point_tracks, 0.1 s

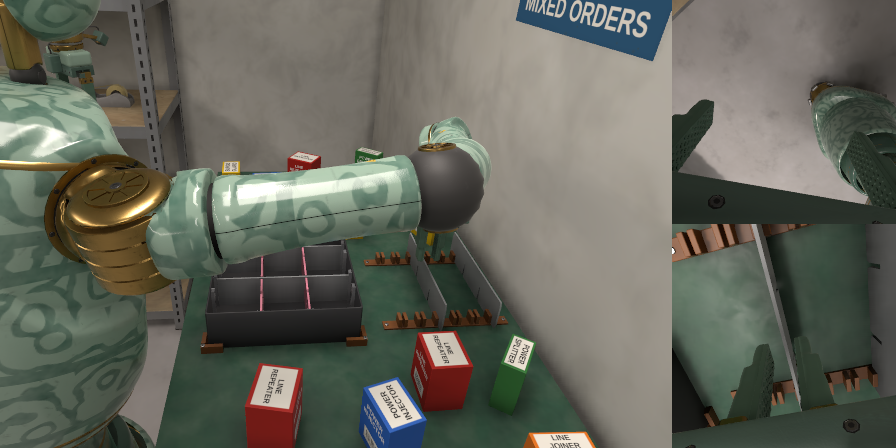R 169 53 876, -5 87 49, 99 -2 13, 19. L -570 -264 1064, -5 87 50, 75 36 -56, 110. Base. Camera 558, 5 -87 -49
0: (437.2, 193.1, 0.817)
1: (416.8, 252.3, 0.874)
2: (437.4, 251.8, 0.879)
10: (66.3, 47.7, 1.005)
11: (92.2, 111.1, 1.028)
12: (65.9, 98.0, 1.100)
base: (0.000, 0.000, 0.000)

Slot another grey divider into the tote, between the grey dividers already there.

0: (435.4, 203.7, 0.828)
1: (415.5, 261.6, 0.884)
2: (435.8, 261.0, 0.889)
10: (66.4, 47.7, 1.005)
11: (92.3, 111.1, 1.028)
12: (66.0, 98.0, 1.100)
